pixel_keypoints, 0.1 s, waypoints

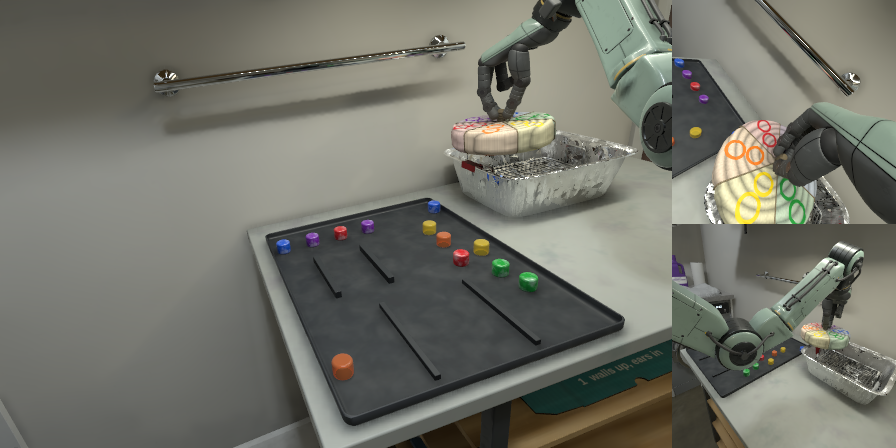R 323 -221 839, 10 91 41, -65 -25 72, 6, tips 20 44 148, 30 67 150, 8 70 150, -14 52 67. Camera 386, -10 -90 -41

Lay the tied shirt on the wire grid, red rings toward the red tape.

R684228528684325531675325524t500509497i500497499m500494498r500499500
